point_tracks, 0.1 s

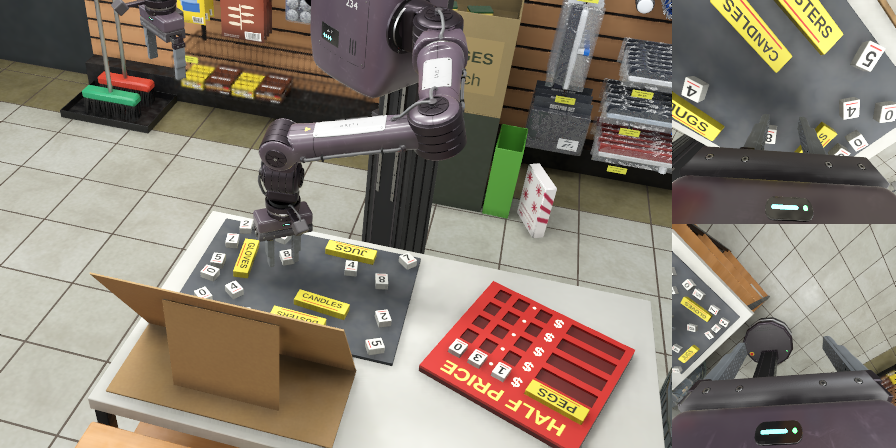R -371 -352 1635, -5 78 62, -63 -50 59, 110. L -110 69 1553, -4 78 62, -94 18 -30, 41. Base. Camera 1084, 5 -78 -62
0: (159.8, 9.1, 1.560)
1: (180.5, 73.3, 1.597)
2: (150.7, 50.9, 1.673)
10: (282.0, 210.6, 1.478)
11: (267.9, 259.3, 1.544)
12: (296.0, 253.5, 1.562)
base: (0.000, 0.000, 0.000)

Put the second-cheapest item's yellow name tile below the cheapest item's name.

0: (159.5, 9.0, 1.561)
1: (180.2, 73.2, 1.597)
2: (150.4, 50.8, 1.673)
10: (259.6, 201.6, 1.498)
11: (245.8, 247.6, 1.569)
12: (275.0, 247.4, 1.574)
